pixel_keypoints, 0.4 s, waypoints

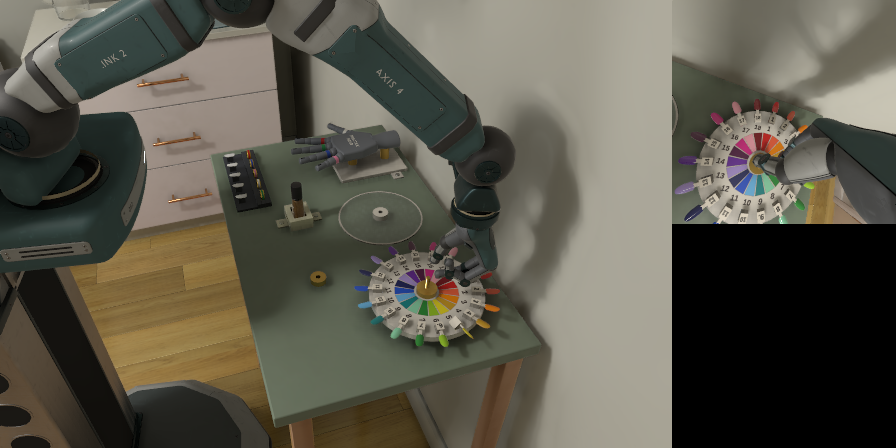R 162 80 880, -58 56 59, 80 53 28, 0, tips 47 39 121, 20 47 121, 5 33 82. Base. Camera 1517, -2 -77 -64

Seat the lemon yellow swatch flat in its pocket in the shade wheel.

R649490533605588478612590489t500500500i500500500m500501500 B500500500
